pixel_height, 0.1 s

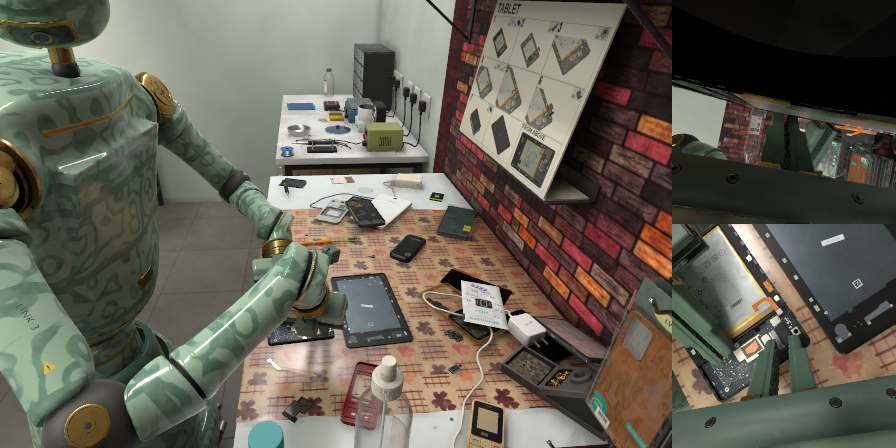R -24 533 572, 10 89 44, 98 -1 -22, 12. L -85 534 603, 19 44 -88, 98 -2 21, 2. Base. Camera 553, 1 48 88, 100 -1 0

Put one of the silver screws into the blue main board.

R318330013499500501499 L287316020500500500501 B500500500
